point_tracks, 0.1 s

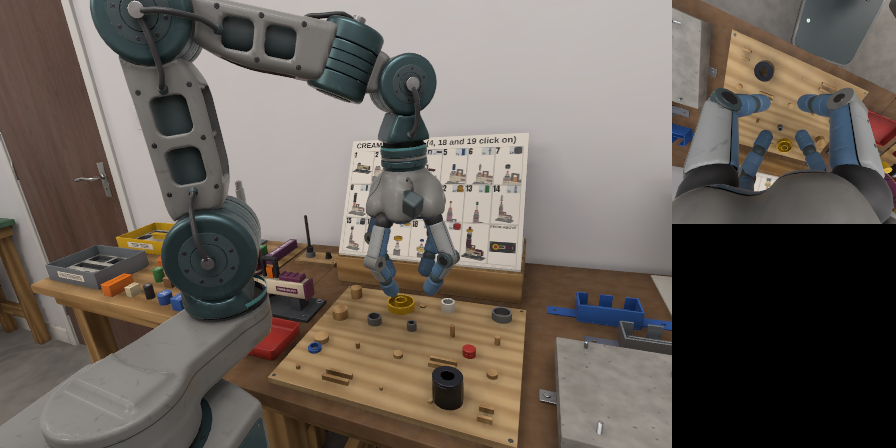R 106 74 564, 10 94 32, -65 -18 74, 56, tips 0 -38 158, 37 0 157, 0 37 157, -37 0 157. Base. Camera 446, -11 -94 -31
0: (404.4, 194.3, 0.525)
1: (429.5, 281.9, 0.536)
2: (388.3, 267.3, 0.592)
3: (0.000, -0.038, 0.158)
4: (0.037, 0.000, 0.157)
5: (0.000, 0.037, 0.157)
6: (-0.037, 0.000, 0.157)
base: (0.000, 0.000, 0.000)

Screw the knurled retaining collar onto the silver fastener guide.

0: (430.1, 224.2, 0.509)
1: (456.7, 313.3, 0.520)
2: (410.8, 296.3, 0.574)
